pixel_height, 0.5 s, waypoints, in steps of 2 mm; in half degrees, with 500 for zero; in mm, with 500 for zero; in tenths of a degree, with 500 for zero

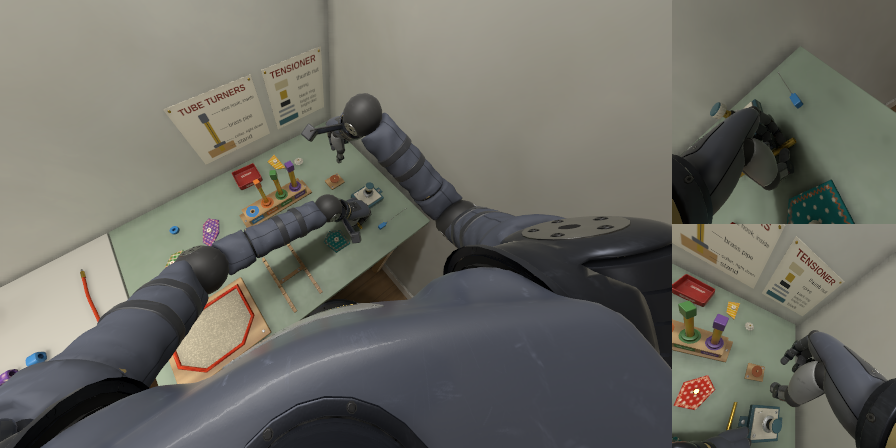R 1 486 459, 0 100 0, -33 0 94, 20, tips 15 23 124, 15 71 126, 6 43 74, -10 40 66, -22 39 59. L 74 703 336, 0 100 0, -82 0 -57, 0, tips 17 -35 106, 18 -57 107, 6 -43 74, -10 -40 66, -22 -39 59. Base. Camera 1499, 0 90 43, 100 0 0

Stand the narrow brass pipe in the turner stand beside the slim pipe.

R335151506t500500500i500500500m500500500r500500500l500500500 L356222402500500500499t501497498i501503499m500500495r500500495l501500496 B500500500
